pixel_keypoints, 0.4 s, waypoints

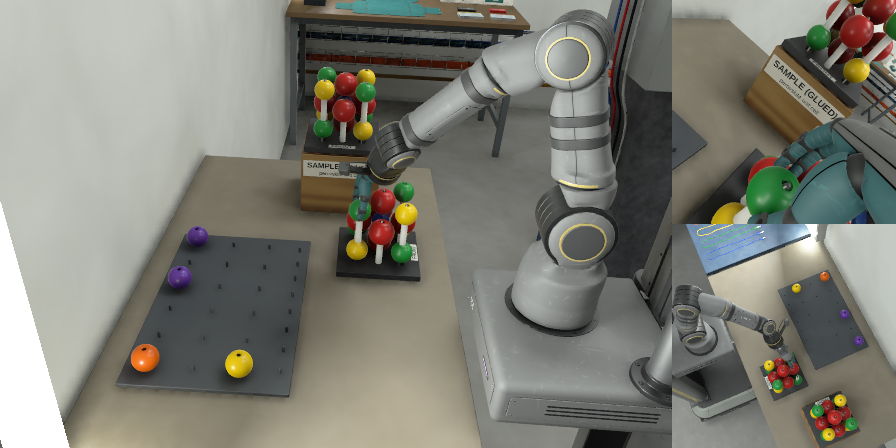R 45 -32 1201, -21 83 51, -4 -53 85, 41, tips 12 12 105, 18 65 105, 3 66 105. Base. Camera 747, 4 -85 -53

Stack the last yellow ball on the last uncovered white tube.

R538365480524463478522437484t500496500i500504500m500504500 B500500500
